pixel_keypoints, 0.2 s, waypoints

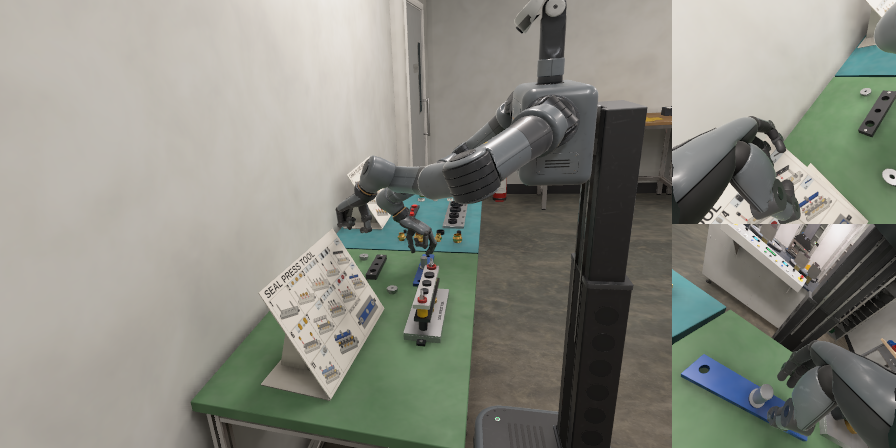R 304 93 1577, 9 94 33, 91 5 -41, 38, tips 17 20 123, 26 74 125, 6 74 125, -13 40 67. L 58 23 1313, 9 94 32, 78 13 -61, 23, tips 17 -19 108, 26 -74 109, 6 -44 75, -13 -41 67. Base. Camera 721, -10 -94 -33

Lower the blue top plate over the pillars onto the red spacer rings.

R585498511579544510592545512t500500500i500500500m500500500r500500500 L515452500525513498511509502t500501500i500500500m500500499r500500499 B500500500
